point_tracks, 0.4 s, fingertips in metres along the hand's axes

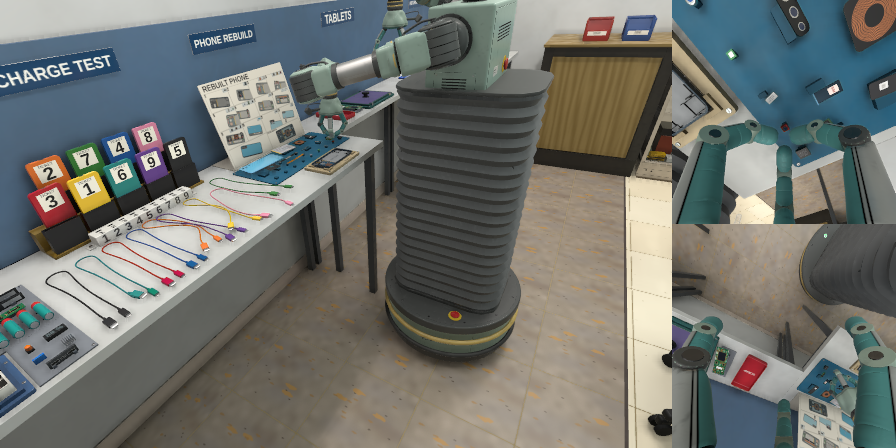R 234 -680 1445, 8 84 54, -54 49 -68, 142, tips 0 -82 147, 71 41 147, -71 41 147. L -12 -342 1418, 8 84 54, -82 -26 52, 15, tips 0 16 133, 14 -8 133, -14 -7 133. Base. Camera 1310, -8 -84 -54
0: (393.9, 17.8, 1.381)
1: (402.2, 49.0, 1.501)
2: (384.6, 55.9, 1.390)
3 thumb: (0.000, -0.082, 0.147)
4 index: (0.071, 0.041, 0.147)
5 middle: (-0.071, 0.041, 0.147)
10: (329.3, 104.3, 1.353)
11: (328.4, 134.8, 1.427)
12: (335.7, 136.0, 1.409)
13 thumb: (0.000, 0.016, 0.133)
14 index: (0.014, -0.008, 0.133)
15 middle: (-0.014, -0.007, 0.133)
base: (0.000, 0.000, 0.000)

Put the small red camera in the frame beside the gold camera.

10: (329.3, 107.5, 1.358)
11: (328.3, 137.8, 1.432)
12: (335.8, 139.0, 1.414)
15 middle: (-0.013, -0.008, 0.133)
